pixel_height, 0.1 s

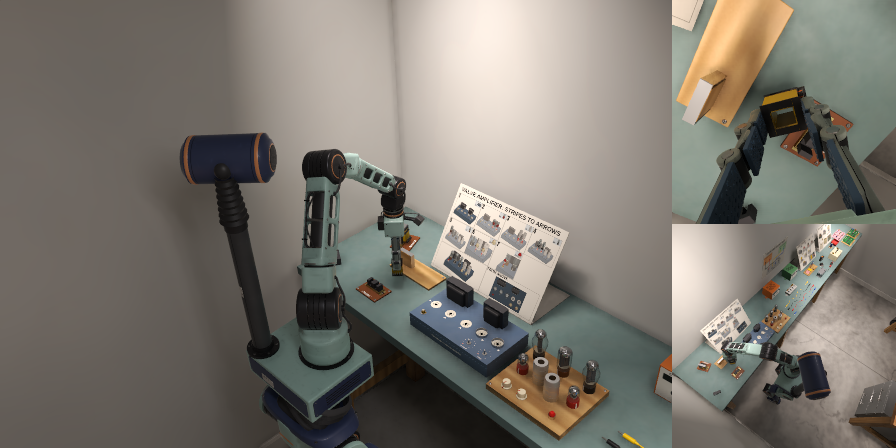R 61 1316 1739, 0 100 1, -8 1 -100, 39. Base. Camera 1420, -6 55 83, 99 10 0

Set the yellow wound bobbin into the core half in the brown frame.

R388259108500534500494 B500500500
